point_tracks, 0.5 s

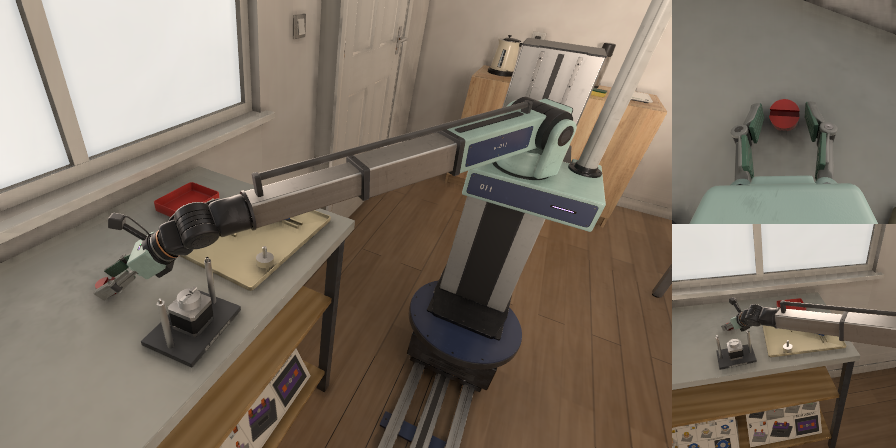R -461 116 801, -85 49 18, -16 -57 81, 54. Camera 604, 7 -83 -56
0: (153.1, 251.8, 0.779)
1: (101.8, 293.2, 0.771)
2: (113.1, 268.1, 0.830)

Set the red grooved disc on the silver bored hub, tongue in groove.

0: (153.5, 253.5, 0.781)
1: (105.5, 287.6, 0.789)
2: (110.6, 276.1, 0.817)
